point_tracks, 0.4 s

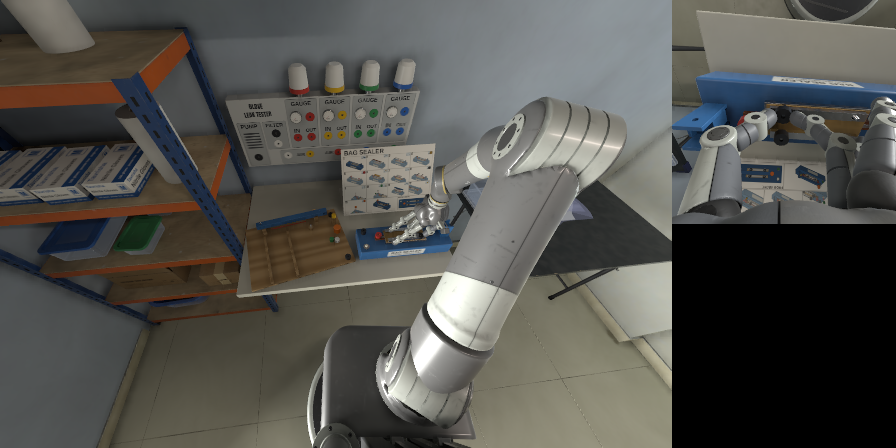R 336 36 903, 0 61 79, -99 10 -8, 17, tips 0 -22 175, 30 115 165, 0 18 177, -30 116 165. Base. Camera 1683, 0 -61 -79
0: (430.4, 212.5, 0.807)
1: (424.7, 231.6, 0.904)
2: (415.8, 232.6, 0.901)
3: (0.000, -0.022, 0.175)
4: (0.030, 0.115, 0.165)
5: (0.000, 0.018, 0.177)
6: (-0.030, 0.116, 0.165)
base: (0.000, 0.000, 0.000)

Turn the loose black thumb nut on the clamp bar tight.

0: (430.5, 212.6, 0.807)
1: (422.8, 233.8, 0.898)
2: (417.8, 230.8, 0.907)
3: (0.000, -0.019, 0.174)
4: (0.030, 0.112, 0.167)
5: (0.000, 0.013, 0.176)
6: (-0.030, 0.113, 0.166)
